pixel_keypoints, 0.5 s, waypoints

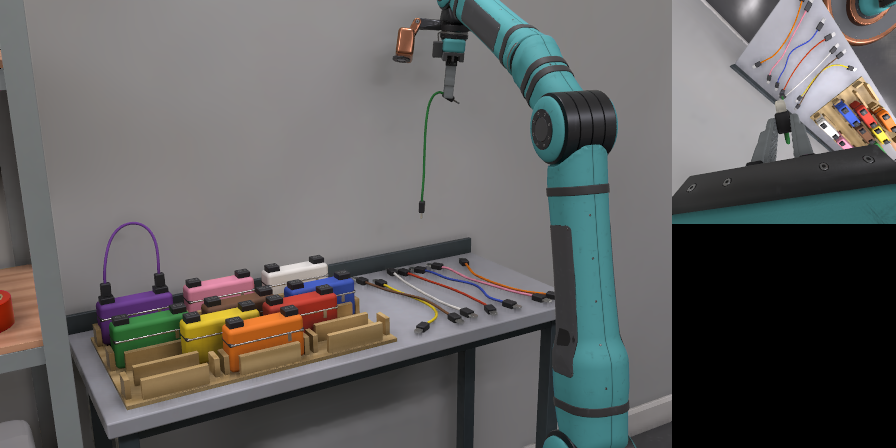R 259 -303 1758, -6 96 28, -9 28 -96, 19. Base. Camera 645, -3 -96 -27

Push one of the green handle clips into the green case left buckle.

R546230433540314428542316437 B500500500
